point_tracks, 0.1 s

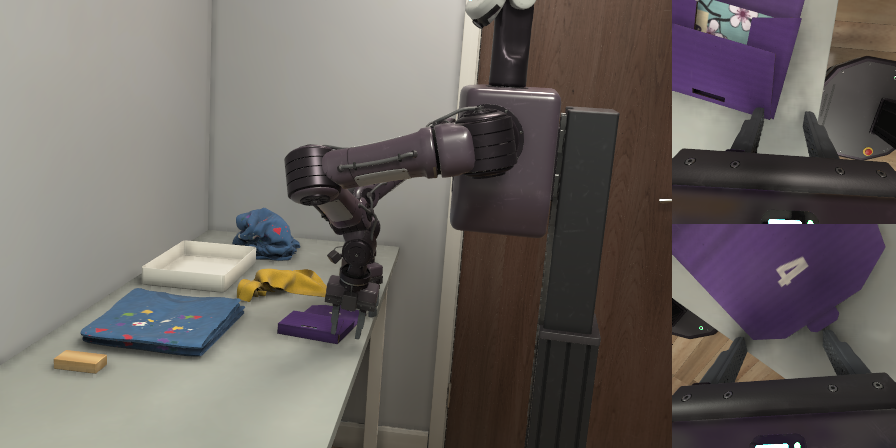R 61 212 1981, -4 97 22, -63 -20 75, 86. L 23 239 1743, -13 90 41, 98 19 -11, 44. Base. Camera 636, 5 -98 -21
0: (361.1, 260.6, 1.954)
1: (372.8, 311.7, 1.941)
2: (345.7, 300.2, 2.021)
10: (352.7, 282.8, 1.693)
11: (359.2, 332.1, 1.739)
12: (331.4, 326.3, 1.746)
base: (0.000, 0.000, 0.000)

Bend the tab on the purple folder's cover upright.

0: (359.9, 261.9, 1.948)
1: (371.8, 313.1, 1.935)
2: (344.5, 301.7, 2.015)
10: (351.8, 285.4, 1.694)
11: (359.0, 334.7, 1.740)
12: (331.3, 329.3, 1.747)
